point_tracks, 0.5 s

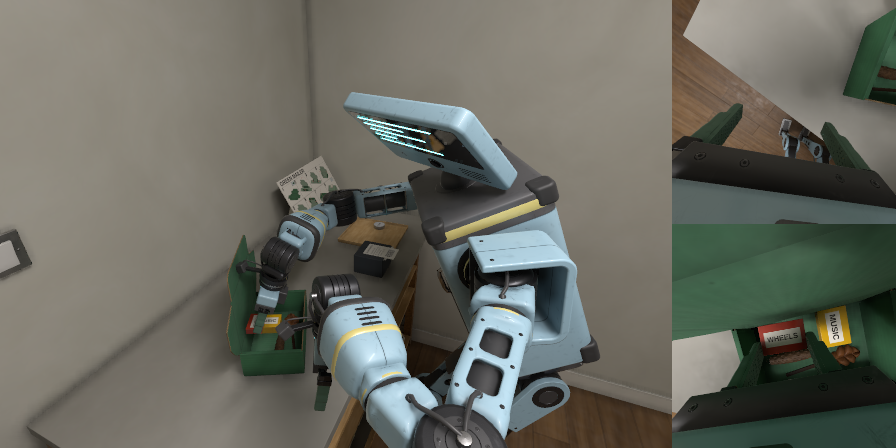R -199 251 949, -32 85 42, -2 -45 90, 59. L -30 309 725, -14 89 43, -2 -44 90, 110. Base. Camera 754, -2 -90 -44
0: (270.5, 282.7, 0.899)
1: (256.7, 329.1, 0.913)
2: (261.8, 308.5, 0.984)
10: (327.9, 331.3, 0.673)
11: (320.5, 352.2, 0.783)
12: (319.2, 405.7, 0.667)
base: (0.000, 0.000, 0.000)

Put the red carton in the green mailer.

0: (272.9, 301.9, 0.925)
1: (259.9, 345.1, 0.945)
2: (264.0, 326.8, 1.006)
10: (327.9, 331.6, 0.673)
11: (320.5, 352.4, 0.783)
12: (319.2, 406.0, 0.667)
